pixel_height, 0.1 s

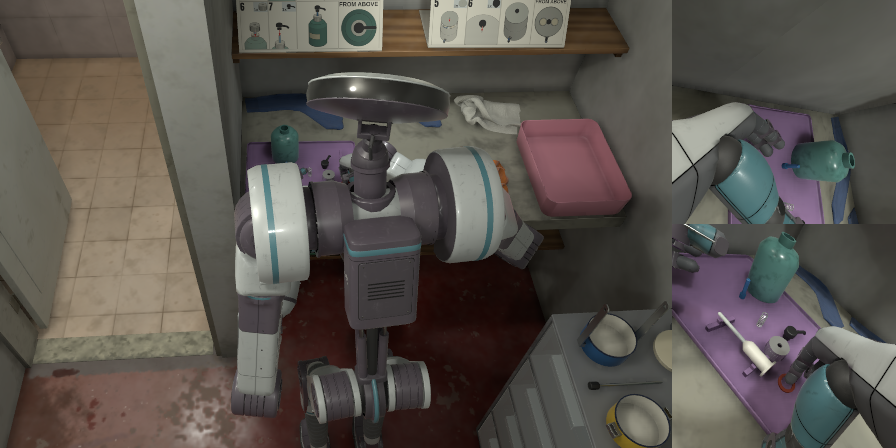R 109 1452 1242, 3 100 -7, -41 8 91, 49, tips 22 11 153, 21 105 155, 8 55 93. L -92 1375 1219, 46 18 87, 76 -58 -28, 108, tips 21 6 153, 30 -122 155, 6 -122 154. Base. Camera 1480, 3 80 60, 100 -4 0

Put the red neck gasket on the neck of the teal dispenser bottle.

R350187031500500500501t500500500i500501500m500500500 L285175105500500500499t500500500i500500500m500500500 B500500500
